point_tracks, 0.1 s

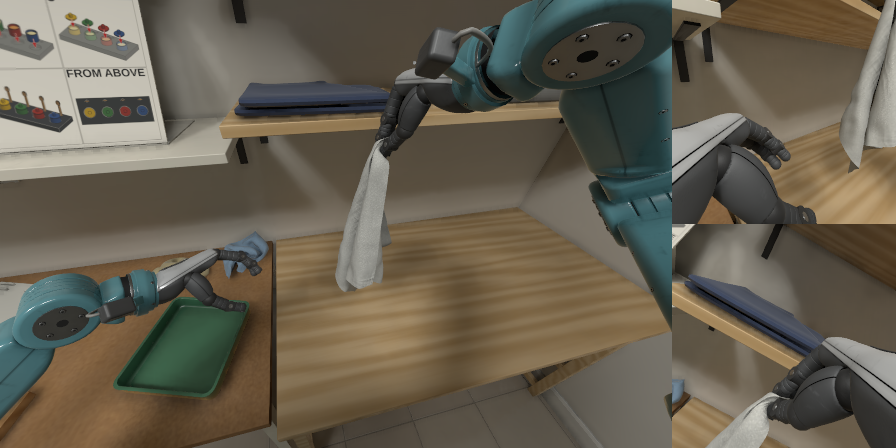R 73 -116 337, -31 54 78, -11 -84 53, 0, tips 16 41 125, 22 49 125, 7 47 124. L -168 117 420, 73 51 46, -12 75 -65, 58, tips 15 -10 125, 21 -83 126, 4 -83 126. Base. Head -12 38. Camera 633, 0 -79 -62
0: (436.9, 56.7, 0.243)
1: (385.3, 150.5, 0.332)
2: (382.2, 141.8, 0.342)
3: (0.016, 0.041, 0.125)
4: (0.022, 0.049, 0.125)
5: (0.007, 0.047, 0.124)
10: (178.7, 257.4, 0.366)
11: (237.4, 306.1, 0.395)
12: (253.0, 267.3, 0.446)
13: (0.015, -0.010, 0.125)
14: (0.021, -0.083, 0.126)
15: (0.004, -0.083, 0.126)
base: (0.000, 0.000, 0.000)
head: (-0.209, 0.664)

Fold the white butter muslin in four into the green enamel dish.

0: (436.9, 56.6, 0.243)
1: (385.3, 150.6, 0.331)
2: (382.2, 141.6, 0.342)
3: (0.019, 0.072, 0.110)
4: (0.018, 0.029, 0.115)
5: (0.005, 0.038, 0.120)
10: (178.7, 257.4, 0.366)
11: (237.3, 306.2, 0.395)
12: (253.0, 267.4, 0.446)
14: (0.021, -0.082, 0.125)
15: (0.004, -0.083, 0.125)
head: (-0.212, 0.664)
